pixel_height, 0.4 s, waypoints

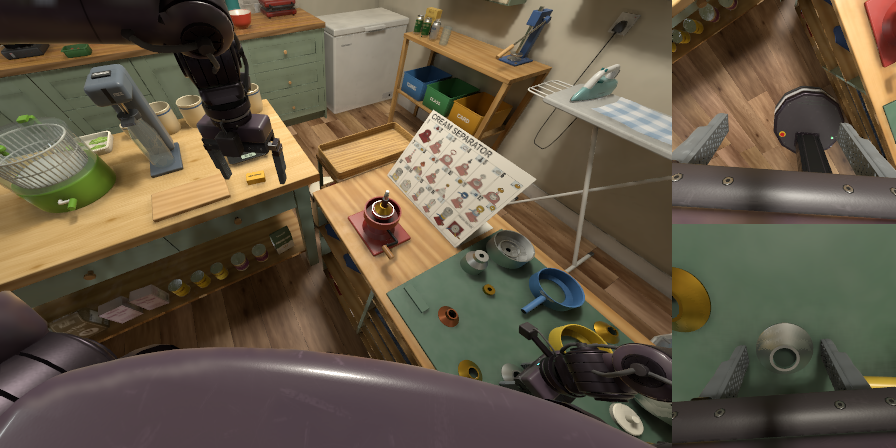R 446 669 18, 0 100 0, 88 0 47, 72. L -172 318 358, 0 100 0, 99 0 -12, 110. Base. Camera 693, 0 81 59, 100 0 0

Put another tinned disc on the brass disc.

R515376021500500500500 L253174374500500500500 B500500500
